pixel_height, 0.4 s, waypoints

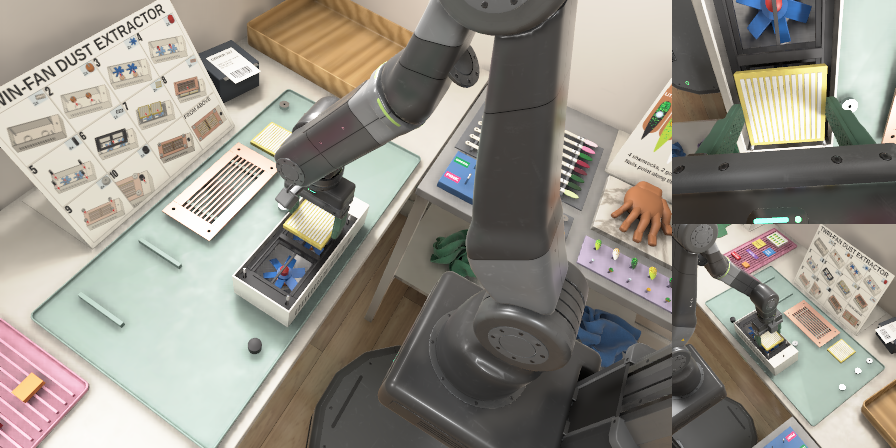R 46 688 490, 0 100 1, -85 0 53, 83. Base. Camera 790, 10 82 57, 99 -12 0

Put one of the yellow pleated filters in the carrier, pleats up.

R313226077500500500485 B500500500
